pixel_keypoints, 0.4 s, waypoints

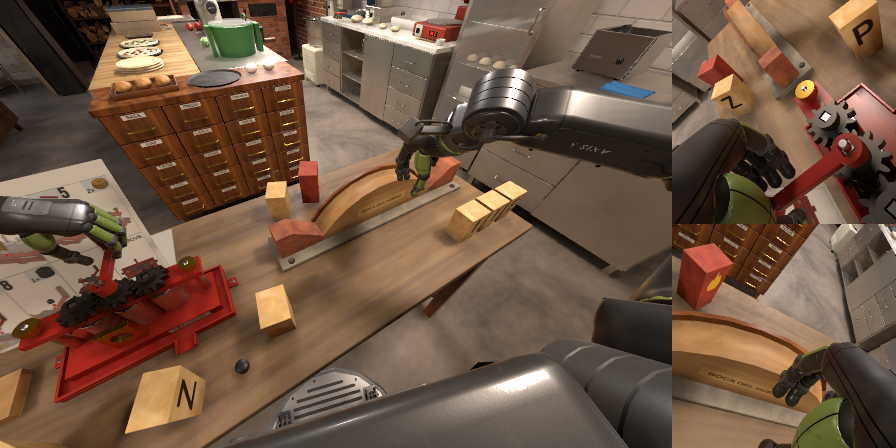R 161 -91 491, 0 66 75, -23 -73 64, 38, tips 15 20 125, 24 73 125, 7 73 125, -10 40 66, -22 39 59. L -438 58 415, -4 66 75, -88 33 -34, 28, tips 15 -26 124, 21 -69 125, 4 -68 125, -13 -71 122, -28 -72 109. Base. Camera 1318, 0 -66 -76

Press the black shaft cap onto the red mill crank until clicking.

R588357500579450495566424504t500500499i500500500m500499500r500500500l500500500 L155413332216517362257497380t500501500i500500500m500499500r500500500l500500500 B500500500
